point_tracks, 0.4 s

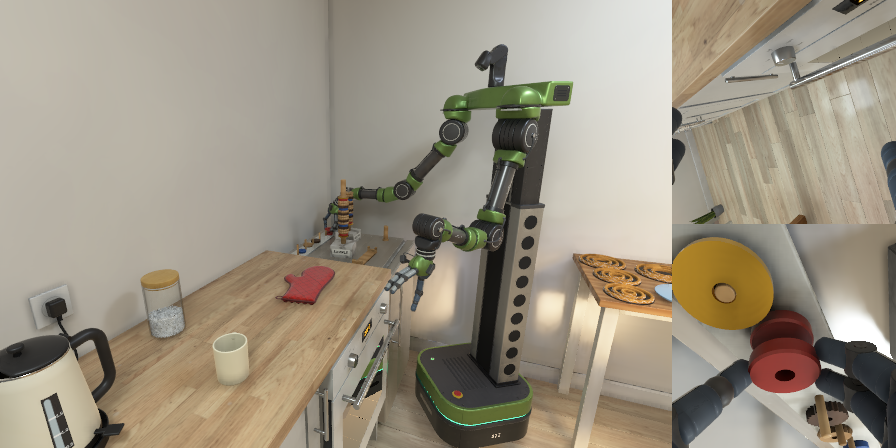R -40 24 2124, -28 96 -2, 71 19 -68, 39, tips 0 -28 145, 12 28 146, -12 28 146. L 208 229 1110, -54 82 -18, 60 52 61, 126, tips 0 75 145, 12 -74 147, -12 -74 147. Base. Camera 1513, -1 -96 -28
0: (333.8, 207.6, 2.127)
1: (324.8, 226.1, 2.144)
2: (331.7, 228.0, 2.104)
3: (0.000, -0.028, 0.145)
4: (0.012, 0.028, 0.146)
5: (-0.012, 0.028, 0.146)
10: (421.2, 264.1, 1.132)
11: (413.0, 305.7, 1.154)
12: (390.3, 287.1, 1.065)
13: (0.000, 0.075, 0.145)
14: (0.012, -0.074, 0.147)
15: (-0.012, -0.074, 0.147)
base: (0.000, 0.000, 0.000)

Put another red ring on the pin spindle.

0: (336.2, 190.3, 2.095)
1: (328.0, 209.4, 2.106)
2: (333.2, 210.6, 2.077)
3: (0.000, -0.019, 0.143)
4: (0.012, 0.019, 0.144)
5: (-0.012, 0.020, 0.144)
10: (421.3, 264.0, 1.131)
11: (413.1, 305.7, 1.154)
12: (390.4, 287.0, 1.065)
